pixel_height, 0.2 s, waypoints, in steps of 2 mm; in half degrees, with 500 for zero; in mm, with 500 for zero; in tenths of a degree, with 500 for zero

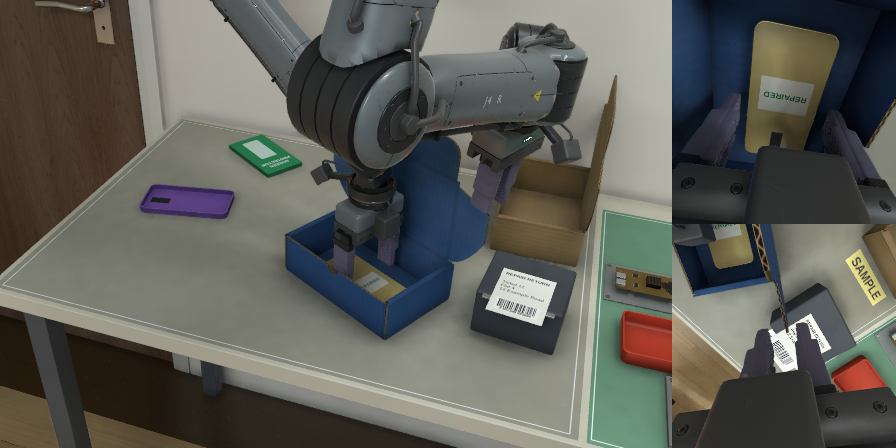R 222 534 853, -8 99 12, 73 -2 68, 24. L 67 701 909, 0 100 0, -73 0 -68, 80. Base. Camera 1540, 2 57 82, 100 -3 0

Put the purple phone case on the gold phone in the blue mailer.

R489196503 L365243440500500500514 B500500500
